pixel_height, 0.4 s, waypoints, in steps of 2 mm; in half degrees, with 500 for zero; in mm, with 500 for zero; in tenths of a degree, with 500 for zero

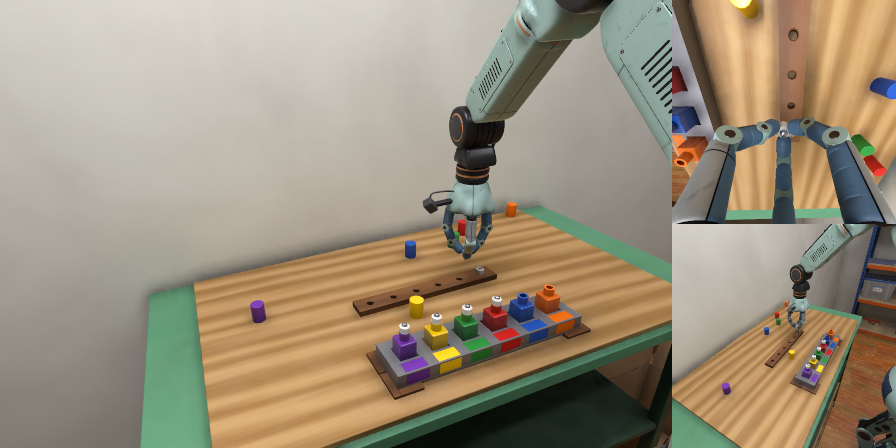R 240 423 766, 0 100 2, 17 -2 99, 11, tips 0 -14 146, 11 7 146, -11 6 146. Base. Camera 1376, -3 42 91, 100 6 0

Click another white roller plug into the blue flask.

R499251494499500500489t500514493i481489488m518490489 B500500500
